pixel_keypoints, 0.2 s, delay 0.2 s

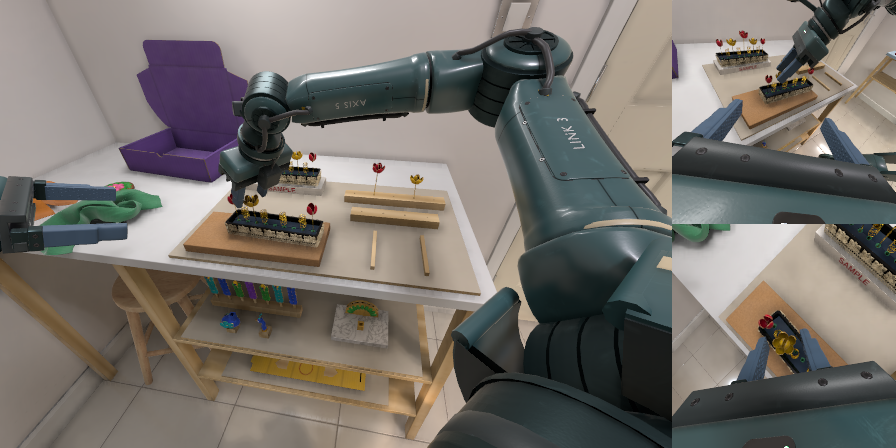R -167 -56 523, -37 50 78, 66 -45 60, 44. L -317 -18 377, 71 -5 70, 63 47 -62, 110. Base. Head -35 37. Camera 1184, 0 -80 -60

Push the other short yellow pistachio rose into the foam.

R457357495427437497458420501 L139481500 B500500500
